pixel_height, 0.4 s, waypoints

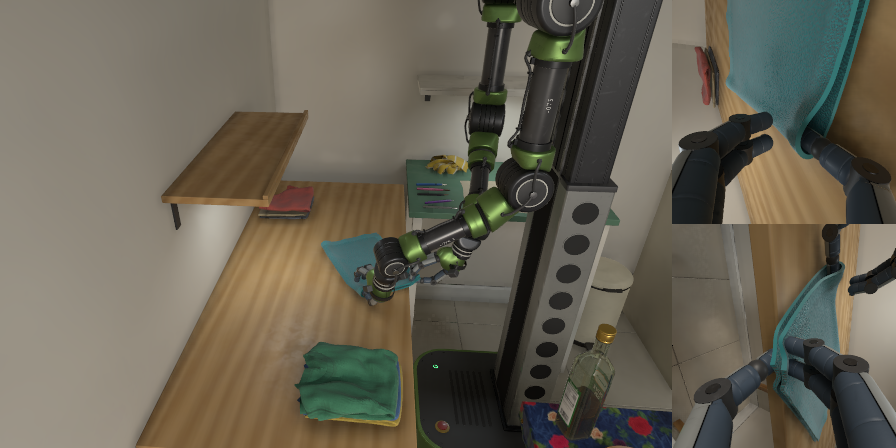R 226 874 1173, -84 54 2, -53 -84 2, 1, tips 0 -10 147, 12 8 148, -12 7 147. L 68 854 1112, -33 56 76, 22 83 -51, 20, tips 0 19 145, 12 -19 146, -12 -17 147. Base. Camera 891, 0 51 86, 100 1 0

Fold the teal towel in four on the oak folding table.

R414276017500500500499t500529484i500478489m500478489 L362285032499500500485t500492500i500508500m500509500 B500501500
